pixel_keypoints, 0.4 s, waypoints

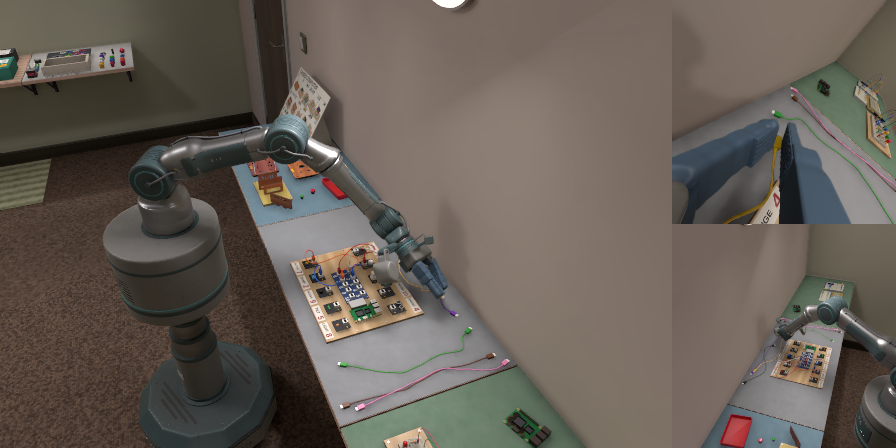R 289 190 1404, 57 78 -26, -67 26 -70, 9. Base. Camera 1063, -3 -81 -58

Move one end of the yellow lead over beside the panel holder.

R560476459583532470577537475 B500500500
